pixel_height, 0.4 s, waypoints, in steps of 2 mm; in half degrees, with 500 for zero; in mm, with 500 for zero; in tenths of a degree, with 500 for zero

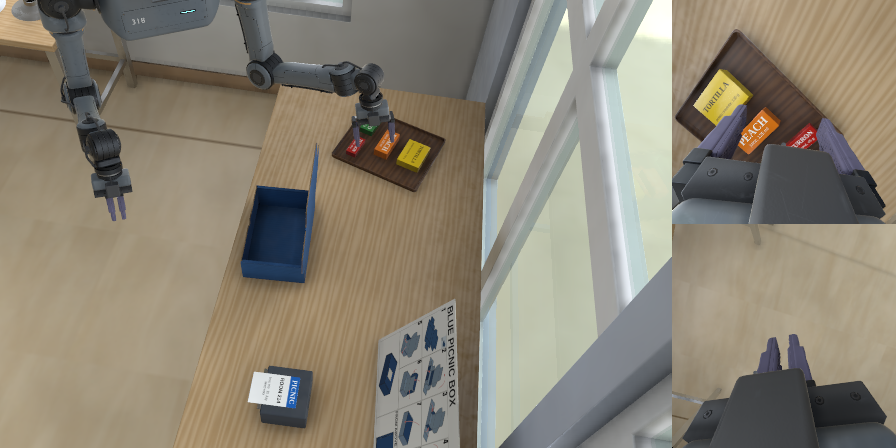R -529 1412 999, 3 93 -37, -94 -10 -32, 15. L 179 1425 1312, 16 97 -20, -99 14 -9, 94. Base. Camera 2324, 4 82 57, 100 -4 0

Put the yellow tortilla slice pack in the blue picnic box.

R117213456 L410135441504553513500 B500500500
